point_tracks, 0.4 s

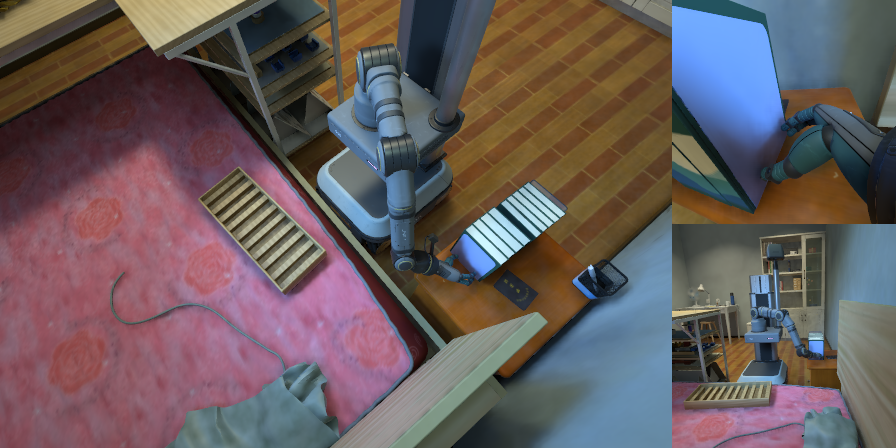R 391 126 1020, 73 -20 65, 55 74 -38, 59, tips 10 6 105, 17 77 106, 3 78 105. Base. Camera 1135, -8 -39 -92
0: (442.4, 276.2, 0.942)
1: (453.8, 254.1, 1.035)
2: (471.8, 274.4, 1.005)
3: (0.010, 0.006, 0.105)
4: (0.017, 0.077, 0.106)
5: (0.003, 0.078, 0.105)
base: (0.000, 0.000, 0.000)

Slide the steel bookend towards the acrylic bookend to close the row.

0: (448.5, 271.6, 0.945)
1: (458.5, 249.1, 1.040)
2: (478.2, 270.8, 1.007)
3: (0.013, 0.001, 0.105)
4: (0.018, 0.079, 0.106)
5: (0.003, 0.079, 0.105)
